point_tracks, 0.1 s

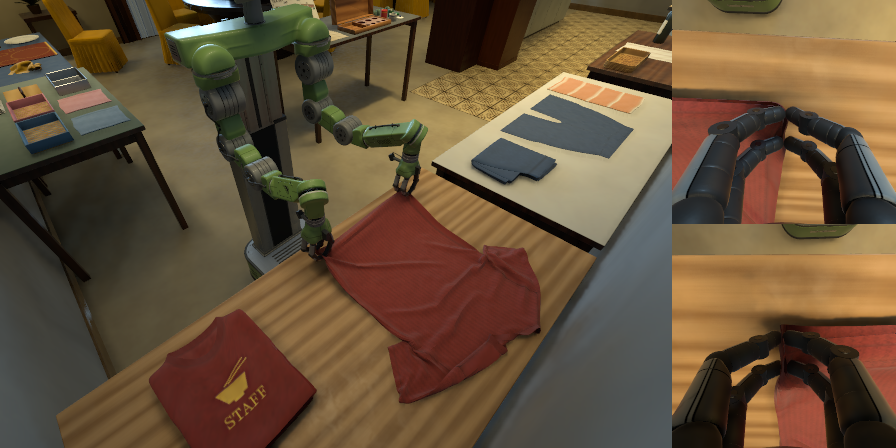R -57 95 1066, 3 70 71, 72 -51 47, 0, tips 18 -9 144, 18 6 143, -18 9 144, -18 -7 144. L 272 -132 1282, 2 70 71, 72 -51 48, 0, tips 18 8 144, 18 -7 143, -18 -8 144, -18 8 144. Base. Camera 1694, -2 -70 -71
0: (315.1, 226.6, 0.980)
1: (315.4, 253.4, 1.061)
2: (319.9, 250.1, 1.071)
3: (0.018, -0.009, 0.144)
4: (0.018, 0.006, 0.143)
5: (-0.018, 0.009, 0.144)
6: (-0.018, -0.007, 0.144)
10: (407.7, 164.5, 1.197)
11: (405.2, 188.5, 1.287)
12: (402.1, 190.8, 1.277)
13: (0.018, 0.008, 0.144)
14: (0.018, -0.007, 0.143)
15: (-0.018, -0.008, 0.144)
16: (-0.018, 0.008, 0.144)
base: (0.000, 0.000, 0.000)

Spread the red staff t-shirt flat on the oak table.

0: (312.2, 224.9, 0.992)
1: (312.1, 251.6, 1.072)
2: (316.7, 248.4, 1.082)
3: (0.018, 0.016, 0.128)
4: (0.018, -0.028, 0.119)
5: (-0.018, -0.029, 0.117)
6: (-0.018, 0.030, 0.117)
10: (404.5, 163.6, 1.209)
11: (402.0, 187.4, 1.299)
12: (398.8, 189.6, 1.290)
13: (0.018, -0.017, 0.128)
14: (0.018, 0.028, 0.119)
15: (-0.018, 0.030, 0.118)
16: (-0.018, -0.030, 0.117)
